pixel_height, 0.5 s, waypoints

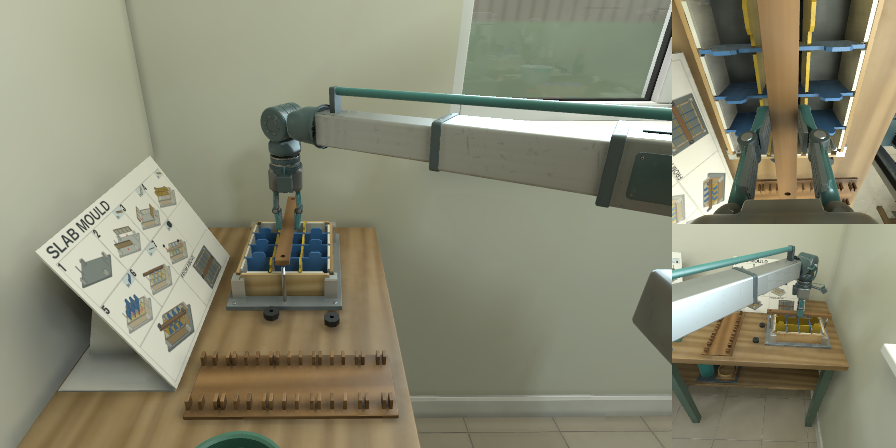R -105 441 882, 0 100 0, 100 0 2, 27. Base. Camera 567, 0 45 89, 100 -1 0

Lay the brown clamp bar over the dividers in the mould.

R288233096500500500496 B500500500
